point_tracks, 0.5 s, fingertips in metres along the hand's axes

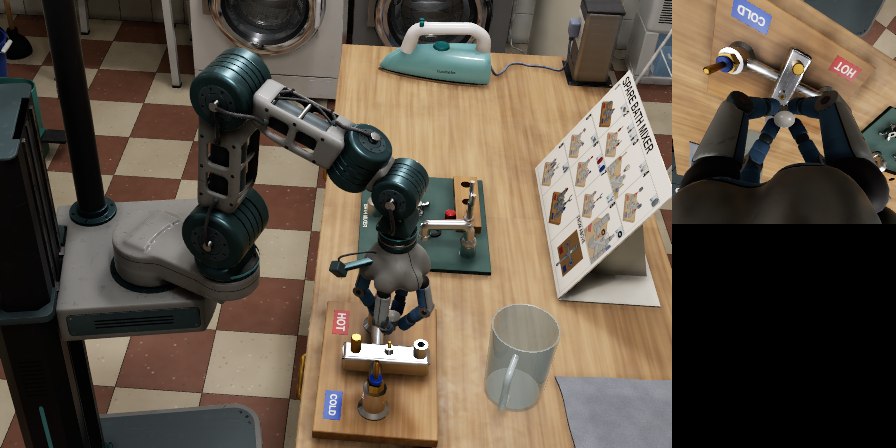R 91 152 1537, -1 78 63, 41 -57 71, 22, tips 0 -20 157, 21 0 157, 0 21 157, -20 0 157. Base. Camera 1221, 3 -77 -63
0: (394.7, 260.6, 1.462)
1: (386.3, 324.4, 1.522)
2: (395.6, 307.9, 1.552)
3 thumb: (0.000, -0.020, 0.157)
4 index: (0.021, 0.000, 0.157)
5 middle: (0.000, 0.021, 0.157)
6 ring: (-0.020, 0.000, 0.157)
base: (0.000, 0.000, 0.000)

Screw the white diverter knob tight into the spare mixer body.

0: (394.4, 272.4, 1.470)
1: (386.3, 332.0, 1.536)
2: (392.3, 321.2, 1.555)
3 thumb: (0.000, -0.008, 0.151)
4 index: (0.003, 0.000, 0.148)
5 middle: (0.000, 0.003, 0.148)
6 ring: (-0.004, 0.000, 0.149)
